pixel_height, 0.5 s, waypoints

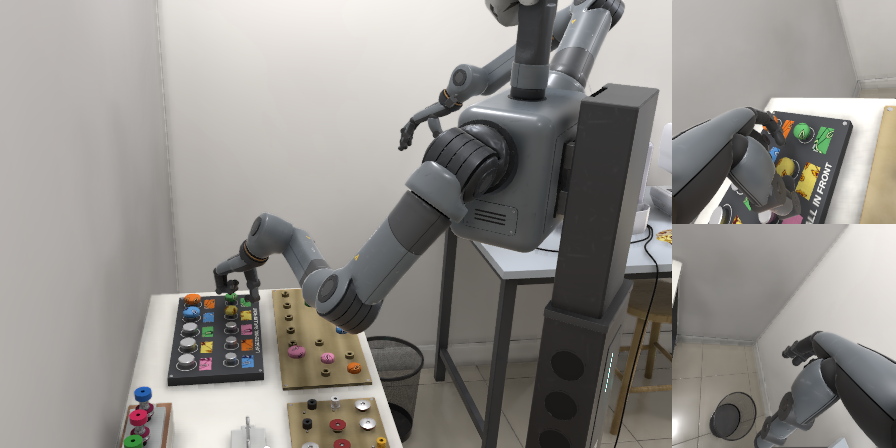R 242 511 1815, 0 100 0, -84 0 54, 96, tips 17 -13 122, 29 106 123, 6 107 125, -18 107 121. L -213 763 1423, 0 100 0, 88 0 -48, 26, tips 16 -17 108, 27 -75 109, 6 -44 71, -13 -41 63. Base. Camera 818, 1 37 93, 100 -2 0

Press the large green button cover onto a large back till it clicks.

R422148306 L307287046500500500501t501501500i500500500m500501503r500501503 B500500500
